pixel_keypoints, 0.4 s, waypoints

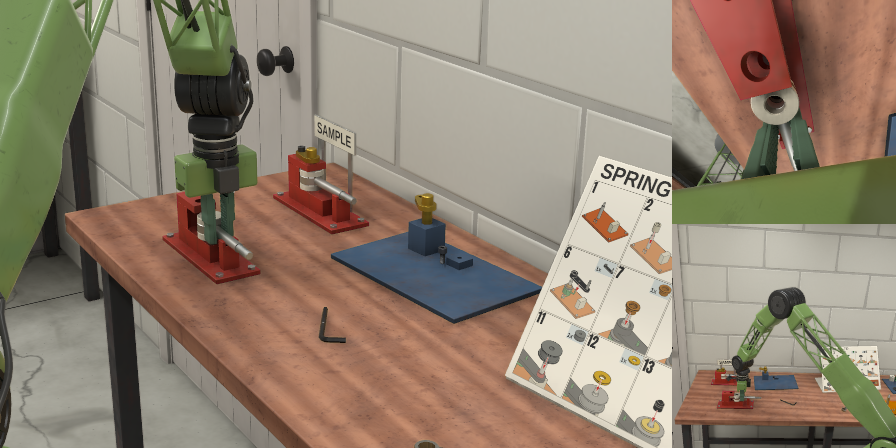R -173 28 1666, 0 93 36, 86 -18 47, 16. Base. Camera 666, 0 -93 -36

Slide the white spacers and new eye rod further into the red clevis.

R372405514366522514385516513 B500500500
